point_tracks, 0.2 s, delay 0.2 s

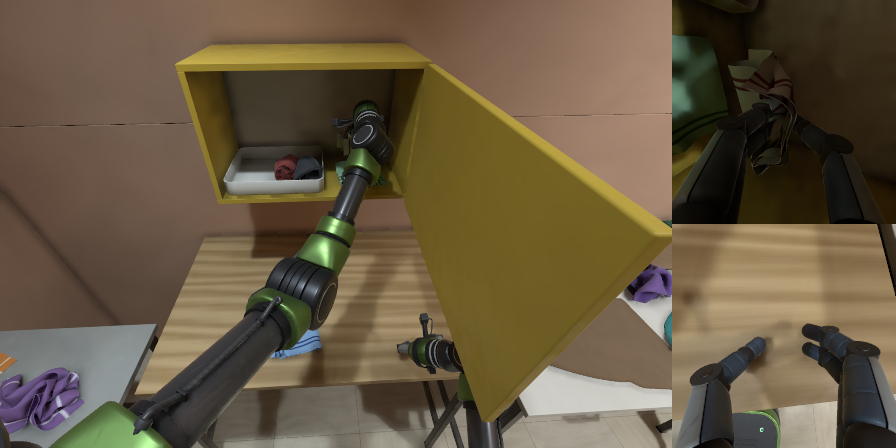R 226 328 795, 8 24 97, 99 -14 -5, 39, tips 0 -29 146, 12 28 147, -12 27 147. L 69 -283 832, -4 -20 98, -2 -98 -20, 0, tips 0 9 147, 12 -7 148, -12 -8 148. Base. Head 7 39. Camera 1575, 0 -78 -63
0: (427.0, 350.4, 0.679)
1: (406.4, 343.5, 0.797)
2: (427.9, 340.8, 0.794)
3: (0.000, -0.029, 0.146)
4: (0.012, 0.028, 0.147)
5: (-0.012, 0.027, 0.147)
10: (364.9, 118.2, 0.714)
11: (359.1, 121.2, 0.830)
12: (359.1, 128.5, 0.834)
13: (0.000, 0.009, 0.147)
14: (0.012, -0.007, 0.148)
15: (-0.012, -0.008, 0.148)
base: (0.000, 0.000, 0.000)
head: (0.128, 0.680)

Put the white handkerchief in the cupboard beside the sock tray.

0: (427.0, 350.4, 0.679)
1: (406.4, 343.5, 0.797)
2: (428.0, 340.8, 0.794)
5: (-0.012, 0.028, 0.147)
10: (364.8, 120.4, 0.715)
11: (359.1, 126.6, 0.833)
12: (359.2, 133.8, 0.836)
13: (0.000, -0.007, 0.139)
14: (0.012, 0.005, 0.142)
15: (-0.012, 0.004, 0.142)
